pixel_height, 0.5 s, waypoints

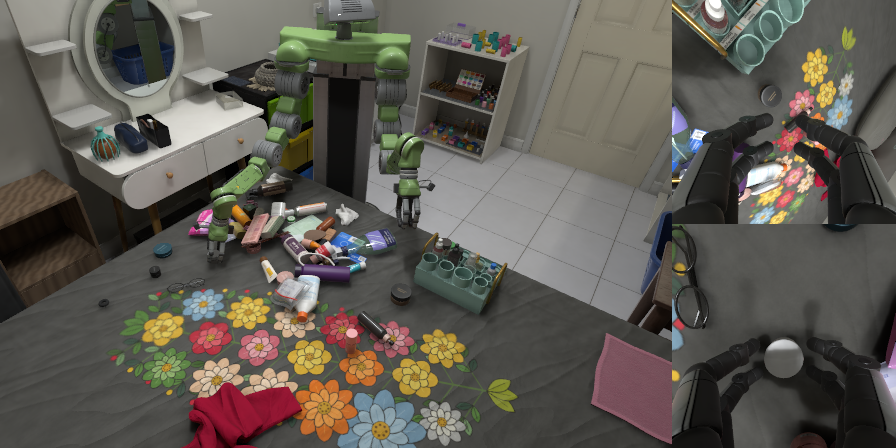R -424 1127 1235, -25 97 -6, -23 0 97, 51, tips 19 -34 146, 18 33 147, -18 34 147, -18 -34 147. L 267 893 1147, 2 87 -50, 11 -50 -86, 24, tips 18 20 147, 18 -20 147, -18 -20 147, -18 20 147. Base. Camera 1163, 2 62 79, 100 -3 0

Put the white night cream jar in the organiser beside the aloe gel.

R213254029500500500497t500502500i500497500m500497500r500503500 L406223270500500500501t500500500i500500500m500500500r500500500 B500500500
